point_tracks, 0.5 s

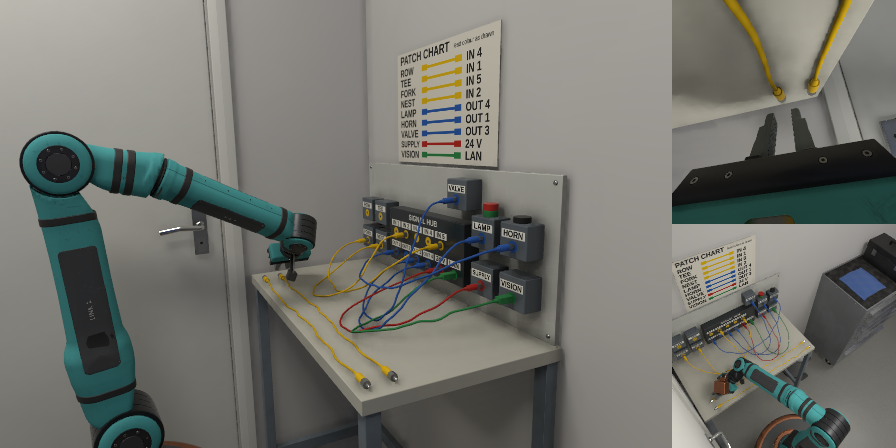R -160 121 1377, -30 44 85, -92 9 -38, 22. Camera 406, -3 -98 -18
0: (290.0, 247.7, 1.276)
1: (288.0, 263.0, 1.385)
2: (274.4, 264.7, 1.370)

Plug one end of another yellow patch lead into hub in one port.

0: (290.8, 258.1, 1.291)
1: (287.9, 272.6, 1.400)
2: (274.6, 274.5, 1.383)
